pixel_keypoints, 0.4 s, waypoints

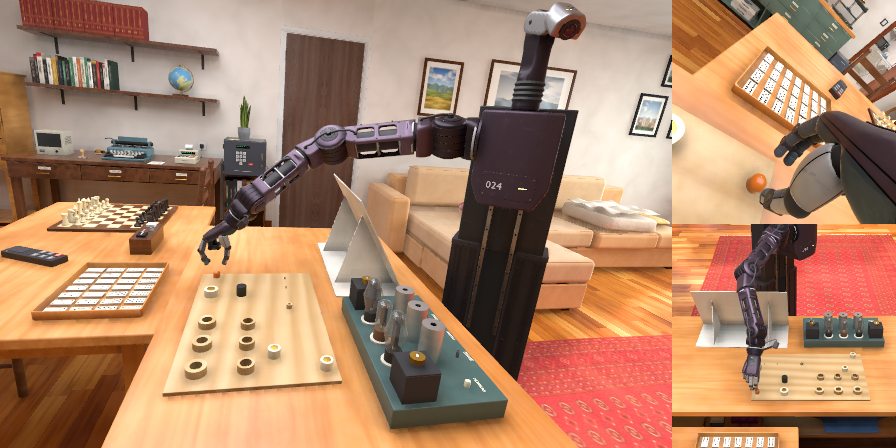R -329 100 996, -7 96 28, -100 -6 -3, 33, tips 13 17 104, 20 62 105, 5 62 105, -8 34 56, -18 33 50. Base. Camera 1259, 8 -96 -28

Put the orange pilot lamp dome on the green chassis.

R380507508388570507372568507t500505500i500495500m500495500l500500500 B500500500
